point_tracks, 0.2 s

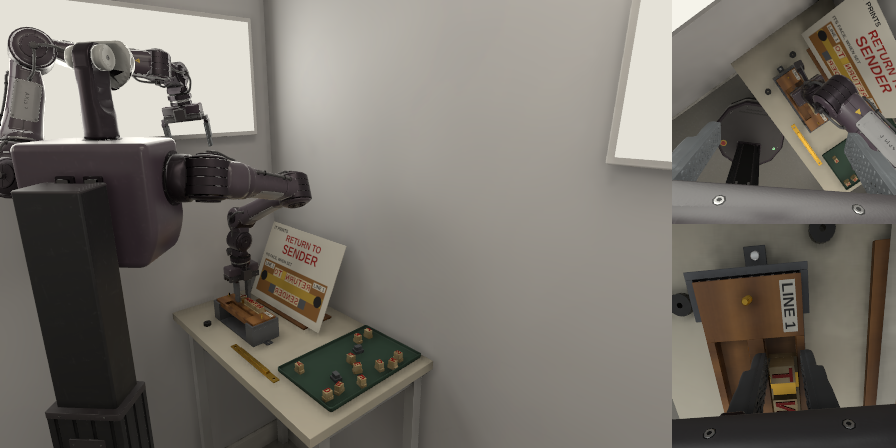R -324 253 1498, 0 96 27, 75 -18 63, 28. L -455 -250 1348, 11 91 39, 99 -11 0, 110. Base. Camera 738, -1 -96 -28
0: (239.9, 263.5, 1.465)
1: (235.8, 297.7, 1.482)
2: (248.2, 293.7, 1.513)
10: (180.5, 104.2, 1.301)
11: (210.5, 140.9, 1.348)
12: (169.3, 145.7, 1.348)
base: (0.000, 0.000, 0.000)

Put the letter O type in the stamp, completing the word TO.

0: (239.6, 262.6, 1.463)
1: (234.7, 297.1, 1.479)
2: (248.6, 292.6, 1.513)
10: (180.3, 104.1, 1.301)
11: (210.4, 140.9, 1.348)
12: (169.1, 145.6, 1.348)
